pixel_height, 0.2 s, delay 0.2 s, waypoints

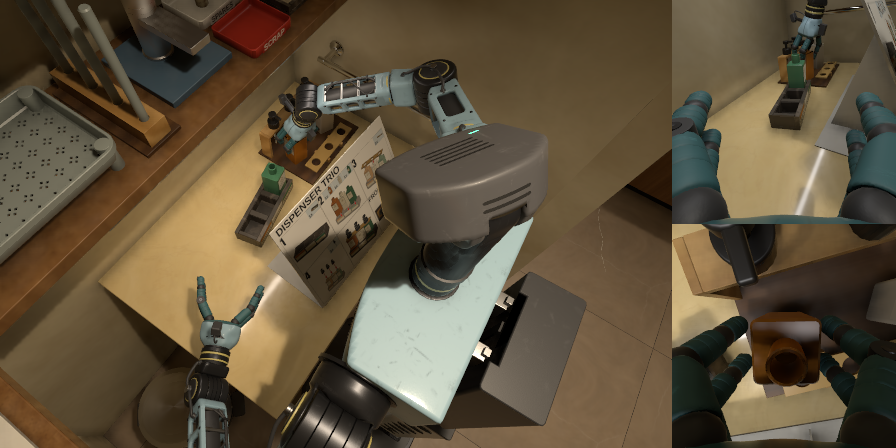R -78 1003 769, -20 95 23, 74 0 67, 57, tips 19 -36 131, 19 36 131, -19 37 131, -19 -37 131. L -200 935 291, 9 7 99, 99 13 -10, 112, tips 19 66 131, 19 -66 131, -19 -66 131, -19 66 131. Base. Camera 1099, 4 90 44, 100 -4 0

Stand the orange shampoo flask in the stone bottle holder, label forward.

R295140086500499501474t500513499i500482498m500482498r500517498 L230289165500500500500 B501500500
